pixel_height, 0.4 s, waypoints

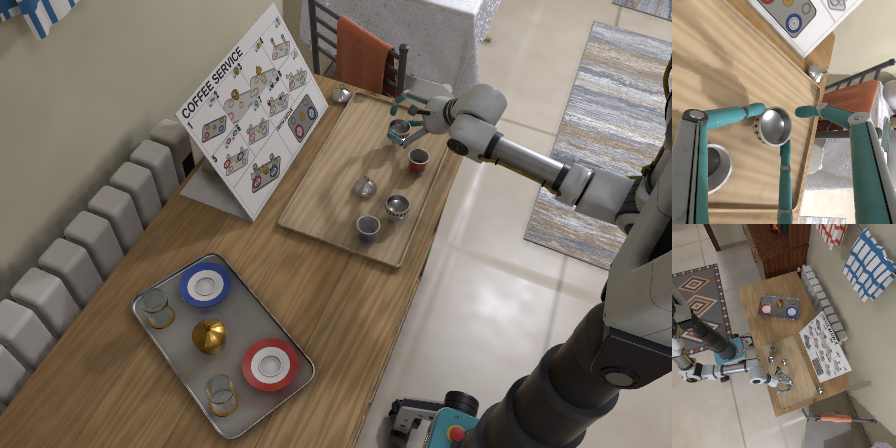R 195 974 1037, -45 69 57, 47 -36 81, 49, tips 0 -35 199, 21 12 198, -28 19 199. Base. Camera 1049, 4 80 60, 100 -5 0

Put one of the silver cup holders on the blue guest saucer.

R361133090500479500485t500507499i500500500m507490498 B500500500
